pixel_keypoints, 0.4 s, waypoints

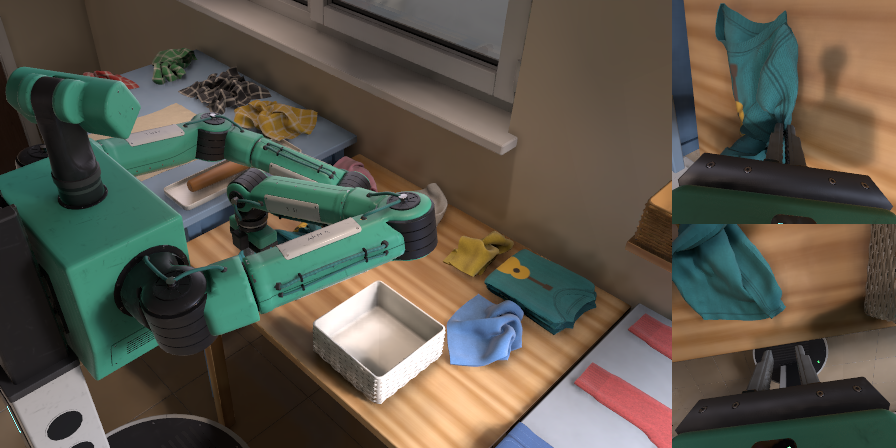R -179 93 1467, -1 78 62, 68 46 -57, 32. L -23 33 1679, -29 52 80, 62 74 -26, 5. Base. Camera 1114, 0 -78 -62

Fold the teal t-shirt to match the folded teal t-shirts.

R416498500413552500427569500 L503480500492521501487513500 B500500500
